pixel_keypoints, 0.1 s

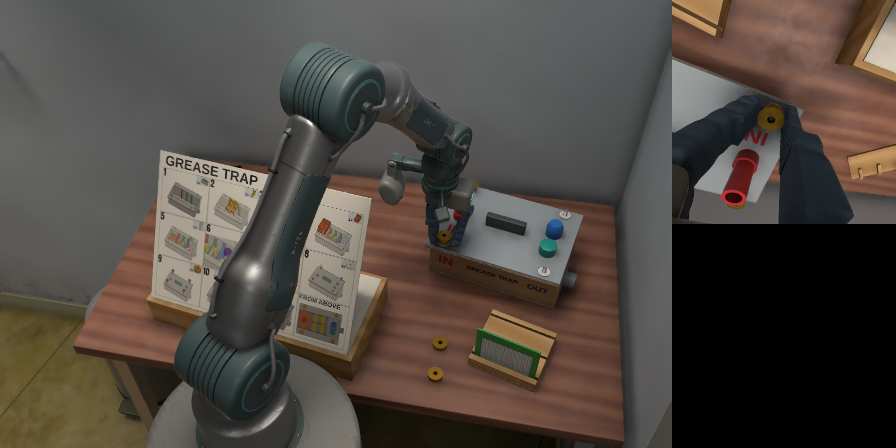R 201 22 1437, 6 69 73, -94 -21 28, 28. Base. Camera 1197, -6 -69 -72

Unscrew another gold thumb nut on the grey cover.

R602454496610516502590521491
